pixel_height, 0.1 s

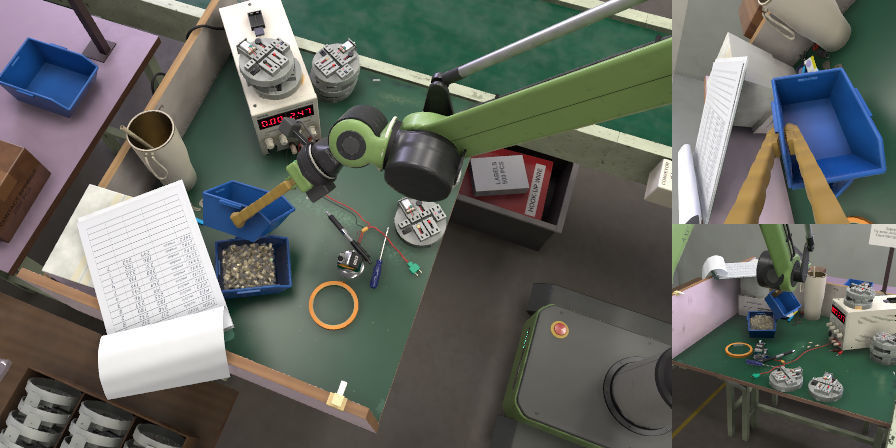R -182 869 383, -76 61 -22, 35 67 66, 1. Camera 1040, -3 92 39, 100 3 0

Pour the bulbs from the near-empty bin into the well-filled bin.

R240211153526509489499
